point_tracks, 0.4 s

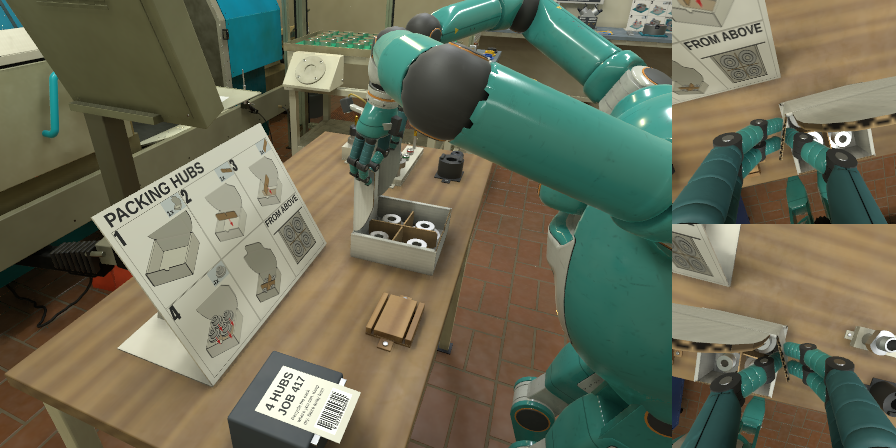R 131 -186 1000, -18 83 53, 10 -52 85, 0, tips 0 -7 145, 12 6 146, -12 9 147. L 59 -96 850, -15 78 61, 64 -40 66, 0, tips 0 6 145, 12 -7 147, -12 -9 146. Base. Camera 1422, 1 -85 -52
0: (406.7, 88.8, 0.937)
1: (392.7, 142.7, 0.991)
2: (392.7, 139.6, 1.008)
3: (0.000, -0.007, 0.145)
4: (0.012, 0.006, 0.146)
5: (-0.012, 0.009, 0.147)
10: (378.6, 115.5, 0.777)
11: (368.8, 171.6, 0.856)
12: (362.7, 174.9, 0.843)
13: (0.000, 0.006, 0.145)
14: (0.012, -0.007, 0.147)
15: (-0.012, -0.009, 0.146)
base: (0.000, 0.000, 0.000)

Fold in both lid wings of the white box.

0: (403.9, 91.7, 0.916)
1: (388.7, 145.0, 0.979)
2: (392.8, 142.3, 0.993)
3: (0.000, 0.012, 0.134)
4: (0.012, -0.007, 0.140)
5: (-0.012, -0.009, 0.138)
10: (383.7, 111.3, 0.797)
11: (369.9, 167.8, 0.871)
12: (368.3, 172.0, 0.855)
13: (0.000, -0.012, 0.134)
14: (0.012, 0.009, 0.138)
15: (-0.012, 0.008, 0.138)
